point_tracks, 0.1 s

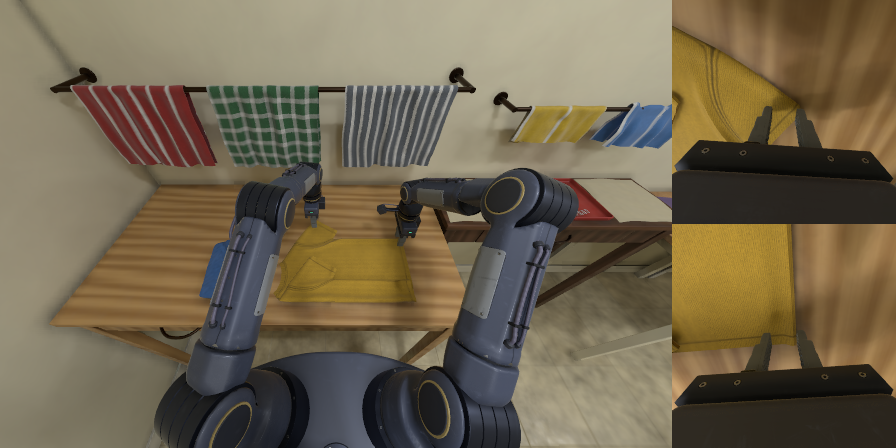R 231 53 816, 0 66 76, 0 -76 66, 33. L -84 -13 873, 0 66 75, 1 -75 66, 31. Base. Head 0 49. Camera 1502, 0 -66 -75
0: (406.2, 215.0, 0.726)
1: (399.7, 243.5, 0.799)
2: (397.0, 231.7, 0.834)
10: (311.0, 196.8, 0.782)
11: (314.0, 215.0, 0.890)
12: (313.1, 224.7, 0.856)
base: (0.000, 0.000, 0.000)
head: (0.000, 0.851)

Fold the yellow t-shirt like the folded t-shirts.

0: (406.4, 215.2, 0.726)
1: (399.9, 243.5, 0.799)
2: (397.2, 231.8, 0.834)
10: (311.2, 196.8, 0.784)
11: (314.2, 215.0, 0.891)
12: (313.2, 224.7, 0.858)
head: (-0.002, 0.851)
